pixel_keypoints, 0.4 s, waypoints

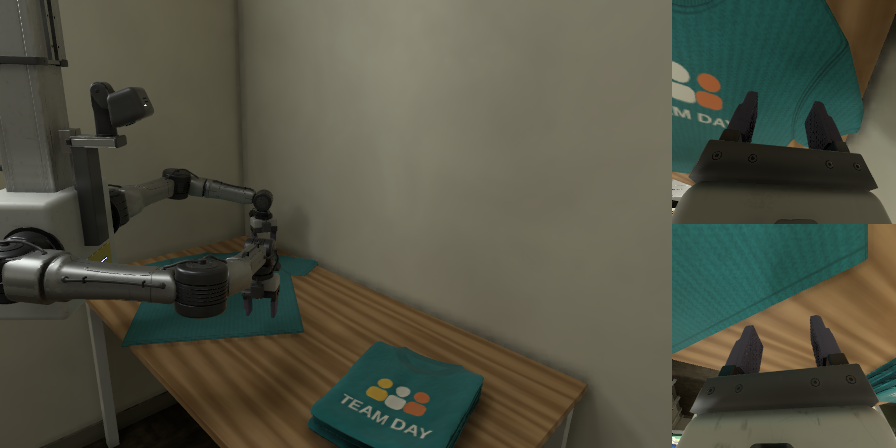R -207 239 1264, -3 96 29, 99 6 -9, 60. L -285 74 1802, -3 96 29, 91 -9 40, 60. Base. Camera 690, 3 -96 -29

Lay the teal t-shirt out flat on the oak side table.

R428585538415643530443640546 L423493543433534537414535548 B500500500
